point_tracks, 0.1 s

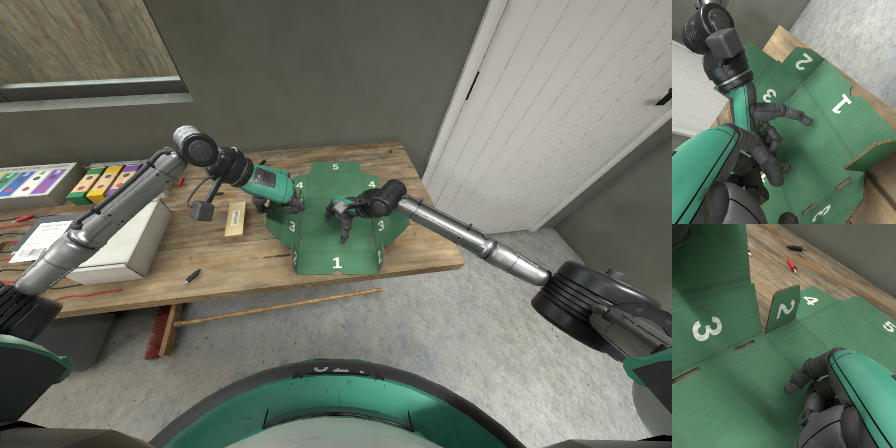R -3 13 640, -26 70 66, -46 -69 55, 50, tips 15 2 125, 15 92 126, 6 44 74, -10 40 66, -21 39 60. L -128 -26 526, -8 41 91, -100 0 -8, 14, tips 17 -26 106, 18 -65 107, 6 -44 74, -10 -40 66, -21 -39 60. Base. Head 1 50. Camera 533, 0 -61 -79
0: (346.1, 194.4, 0.560)
1: (339.8, 236.4, 0.621)
2: (328.5, 219.0, 0.659)
3: (0.015, 0.002, 0.125)
4: (0.015, 0.092, 0.126)
5: (0.006, 0.044, 0.074)
6: (-0.010, 0.040, 0.066)
7: (-0.021, 0.039, 0.060)
10: (271.2, 182.2, 0.417)
11: (273.1, 211.7, 0.525)
12: (287.6, 211.8, 0.528)
13: (0.017, -0.026, 0.106)
14: (0.018, -0.065, 0.107)
15: (0.006, -0.044, 0.074)
16: (-0.010, -0.040, 0.066)
17: (-0.021, -0.039, 0.060)
base: (0.000, 0.000, 0.000)
head: (0.016, 0.866)

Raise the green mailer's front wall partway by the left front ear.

0: (346.0, 200.3, 0.576)
1: (339.8, 240.7, 0.636)
2: (328.5, 223.4, 0.675)
4: (0.015, 0.091, 0.125)
10: (283.4, 209.7, 0.417)
11: (277.8, 230.5, 0.524)
12: (291.8, 231.1, 0.530)
13: (0.017, -0.028, 0.106)
14: (0.018, -0.064, 0.107)
15: (0.006, -0.043, 0.074)
16: (-0.010, -0.040, 0.065)
17: (-0.021, -0.039, 0.059)
head: (0.017, 0.864)
